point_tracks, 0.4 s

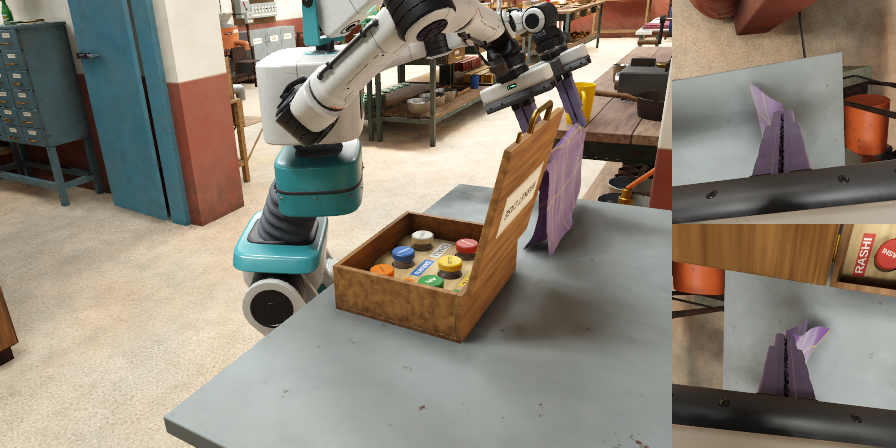R 403 -129 1101, 41 90 14, -74 23 64, 2. L 573 -239 1339, 40 91 13, 73 -24 -64, 2. Base. Camera 538, -6 -92 -38
0: (520.7, 98.8, 1.085)
1: (548.6, 154.9, 1.094)
2: (537.6, 158.4, 1.108)
10: (560.5, 73.4, 1.323)
11: (583.3, 119.6, 1.331)
12: (573.8, 122.9, 1.346)
base: (0.000, 0.000, 0.000)

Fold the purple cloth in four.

0: (524.6, 81.3, 1.063)
1: (558.0, 136.3, 1.065)
2: (547.9, 140.7, 1.078)
10: (564.9, 58.7, 1.301)
11: (592.2, 103.7, 1.304)
12: (583.6, 107.6, 1.317)
